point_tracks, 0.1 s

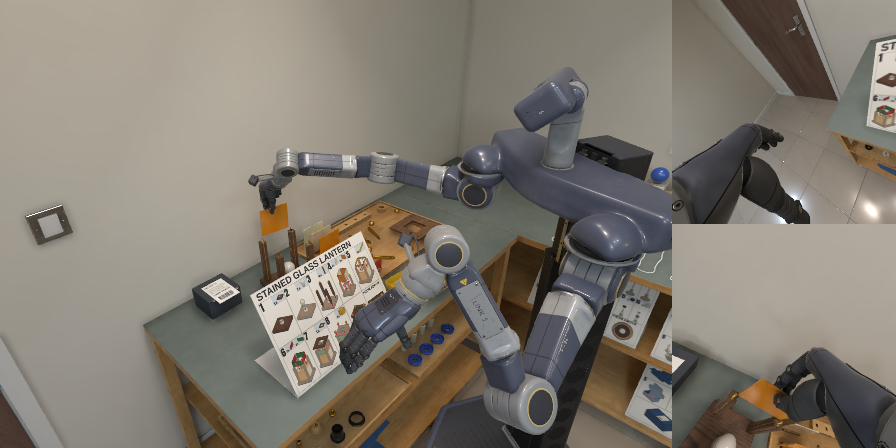R -219 -49 1456, 1 84 54, -59 -44 68, 0, tips 15 38 124, 24 52 126, 6 52 125, -10 43 56, -22 41 51. L 75 231 801, 5 87 49, 96 -17 20, 96, tips 15 12 123, 21 -106 124, 4 -106 125, -13 -107 122, -28 -104 102. Base. Camera 963, -4 -87 -49
0: (265.9, 175.9, 1.391)
1: (270.7, 209.5, 1.449)
2: (267.8, 207.0, 1.463)
3: (0.015, 0.038, 0.124)
4: (0.024, 0.052, 0.126)
5: (0.006, 0.052, 0.125)
6: (-0.010, 0.043, 0.056)
7: (-0.022, 0.041, 0.051)
10: (375.7, 297.8, 0.742)
11: (405.3, 342.0, 0.813)
12: (345.4, 356.4, 0.790)
13: (0.015, 0.012, 0.123)
14: (0.021, -0.106, 0.124)
15: (0.004, -0.106, 0.125)
16: (-0.013, -0.107, 0.122)
17: (-0.028, -0.104, 0.102)
base: (0.000, 0.000, 0.000)

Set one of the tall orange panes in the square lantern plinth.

0: (265.3, 176.3, 1.391)
1: (270.6, 209.8, 1.450)
2: (267.7, 207.3, 1.464)
3: (0.016, 0.050, 0.120)
4: (0.022, 0.045, 0.124)
5: (0.006, 0.048, 0.123)
6: (-0.011, 0.042, 0.056)
7: (-0.021, 0.041, 0.052)
10: (375.8, 297.7, 0.742)
11: (405.3, 341.9, 0.813)
12: (345.5, 356.3, 0.790)
base: (0.000, 0.000, -0.001)
